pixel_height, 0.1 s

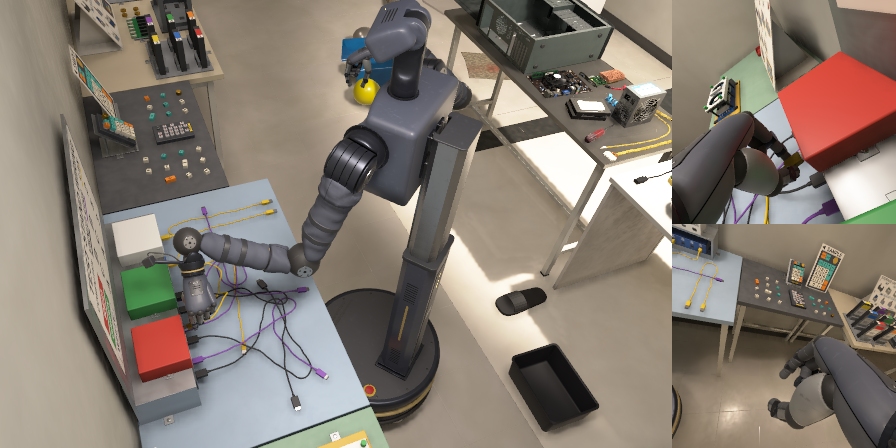R 130 1129 1697, -1 98 -20, -100 0 7, 16, tips 15 25 125, 15 69 126, 7 43 74, -10 40 66, -22 39 60. L -304 1293 811, -6 99 -11, -38 8 92, 1, tips 19 -35 125, 16 -57 126, 7 -45 63, -10 -43 56, -22 -42 51. Base. Camera 1423, 4 74 67, 100 -5 0

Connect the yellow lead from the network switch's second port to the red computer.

R355082294500500500499t500501500i500500500m500500500r500500500l500500499 L190323131500500496499t505465483i507533482m500501500r500500500l500500500
